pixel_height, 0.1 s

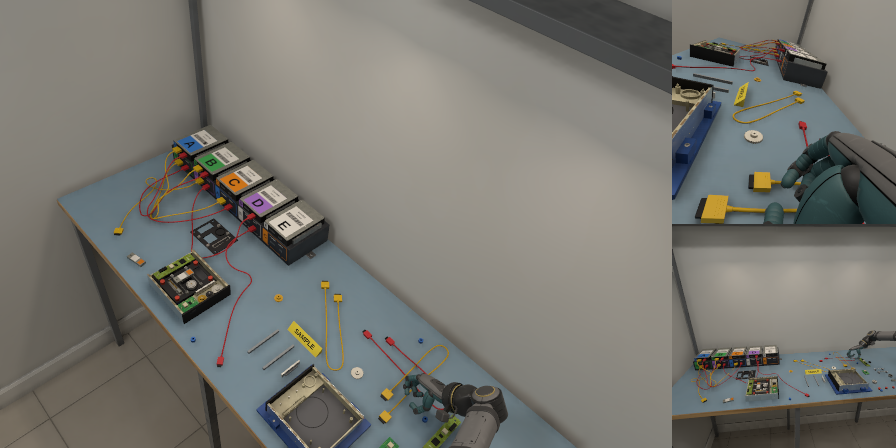R 288 1153 563, -47 87 -11, -29 -4 95, 9, tips 15 24 91, 15 55 92, 5 36 63. Base. Camera 1203, 7 72 70, 99 -10 0

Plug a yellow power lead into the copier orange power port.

R405401044500500500501t500500500i500500500m500500500
